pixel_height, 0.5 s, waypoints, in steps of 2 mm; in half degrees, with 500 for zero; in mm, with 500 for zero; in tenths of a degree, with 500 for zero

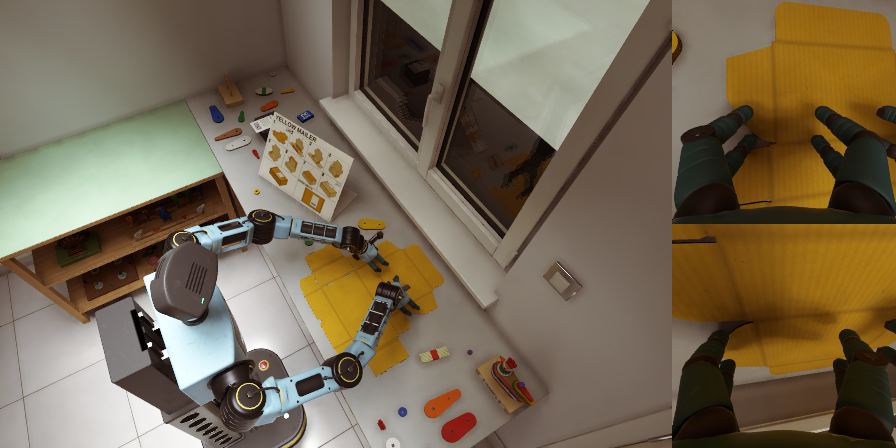R 241 1408 641, 36 86 37, -52 -15 84, 112, tips 19 -66 131, 19 66 131, -19 66 131, -19 -66 131. L 157 1412 794, 50 86 11, 44 -15 -88, 64, tips 19 40 131, 19 -40 131, -19 -40 131, -19 40 131. Base. Camera 2197, 0 83 56, 100 0 0

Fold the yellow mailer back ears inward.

R401295390500500500500t500500500i500500500m500500500r500500500 L376259388500500500499t500500500i500500500m500500500r500500500 B500500500
